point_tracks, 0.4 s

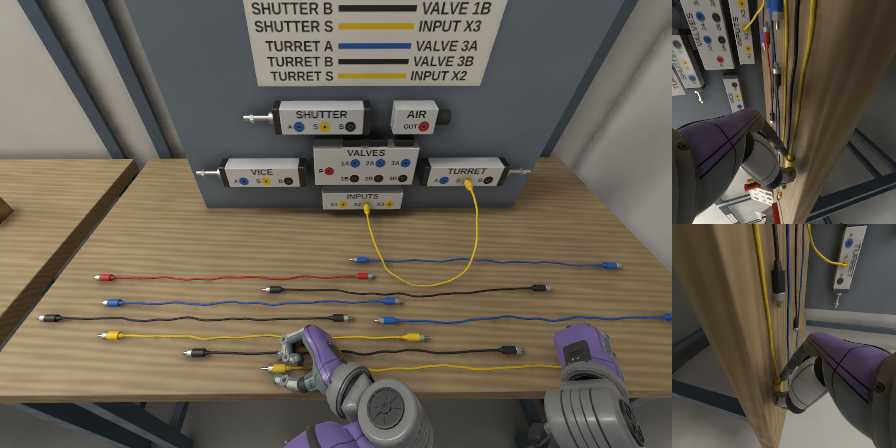R 434 229 496, 83 39 41, -1 -71 70, 9, tips 15 30 124, 15 64 125, 6 43 74, -10 40 66. L -88 232 494, -83 40 39, 2 71 -70, 9, tips 15 -30 124, 15 -64 125, 7 -43 74, -10 -40 65. Base. Head 0 45. Camera 527, 0 -71 -70
0: (561.5, 346.7, 0.447)
1: (605.6, 372.1, 0.486)
2: (594.6, 353.9, 0.506)
3: (0.015, 0.030, 0.124)
4: (0.015, 0.064, 0.125)
5: (0.006, 0.043, 0.074)
6: (-0.010, 0.040, 0.066)
10: (342.6, 347.4, 0.447)
11: (279.9, 374.6, 0.484)
12: (281.8, 356.1, 0.504)
13: (0.015, -0.030, 0.124)
14: (0.015, -0.064, 0.125)
15: (0.007, -0.043, 0.074)
16: (-0.010, -0.040, 0.065)
base: (0.000, 0.000, 0.000)
head: (0.000, 0.780)

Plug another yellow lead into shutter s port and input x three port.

0: (559.5, 348.4, 0.451)
1: (603.4, 373.3, 0.490)
2: (592.5, 355.1, 0.510)
3: (0.015, 0.030, 0.125)
10: (342.6, 349.0, 0.451)
11: (280.4, 375.3, 0.488)
12: (282.2, 357.8, 0.507)
13: (0.015, -0.032, 0.123)
14: (0.016, -0.061, 0.125)
15: (0.006, -0.044, 0.073)
16: (-0.010, -0.040, 0.066)
